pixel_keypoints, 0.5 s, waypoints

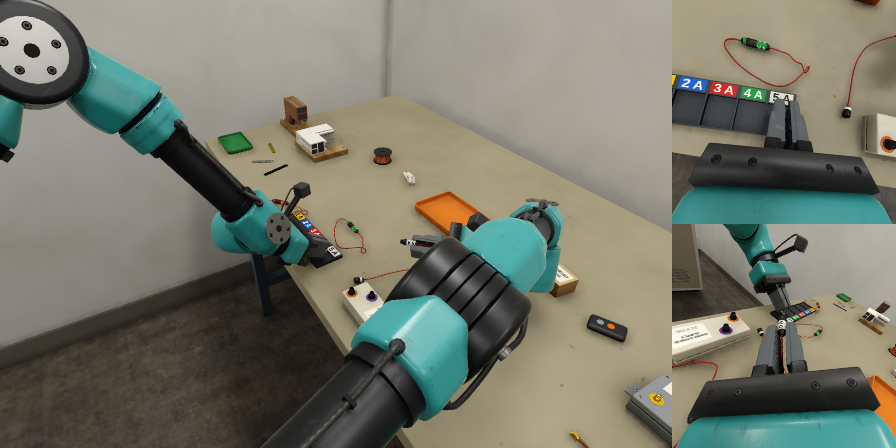R 149 41 791, -95 -15 29, 25 -90 36, 9. L -34 46 891, 70 19 68, 53 50 -69, 4. Camera 600, -4 -81 -59

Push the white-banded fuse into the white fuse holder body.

R650550500579541502582525498 L453493458508523436507512431
